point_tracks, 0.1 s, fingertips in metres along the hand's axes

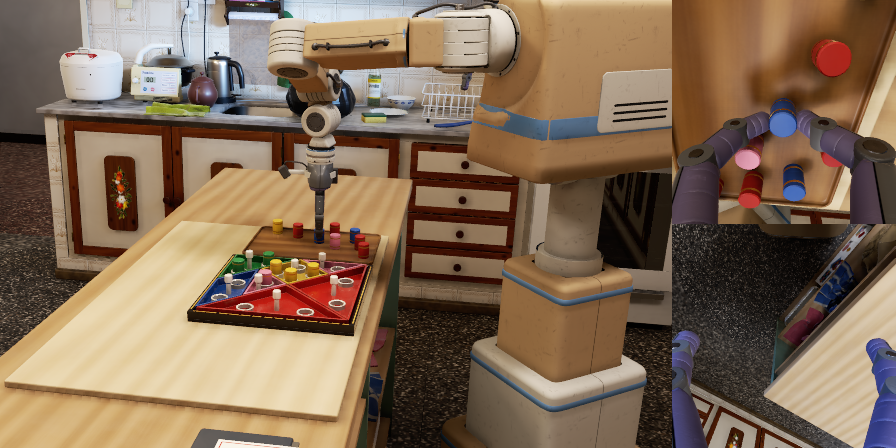R 357 -325 1856, -2 95 31, -89 12 -45, 126, tips 0 -74 146, 0 74 147. L -36 11 1715, -2 95 31, -1 -31 95, 17, tips 0 16 146, 0 -17 146. Base. Camera 1430, 3 -95 -31
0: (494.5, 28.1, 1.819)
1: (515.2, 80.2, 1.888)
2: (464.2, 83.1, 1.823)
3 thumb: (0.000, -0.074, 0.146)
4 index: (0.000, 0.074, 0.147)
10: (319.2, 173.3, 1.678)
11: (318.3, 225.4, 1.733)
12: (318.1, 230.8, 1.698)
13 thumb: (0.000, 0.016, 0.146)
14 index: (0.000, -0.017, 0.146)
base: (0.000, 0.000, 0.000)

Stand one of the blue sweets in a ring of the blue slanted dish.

0: (494.6, 28.0, 1.818)
1: (515.3, 80.2, 1.888)
2: (464.3, 83.1, 1.823)
10: (319.3, 168.9, 1.676)
11: (318.3, 222.3, 1.723)
12: (318.2, 225.5, 1.703)
13 thumb: (0.000, 0.008, 0.142)
14 index: (0.000, -0.004, 0.141)
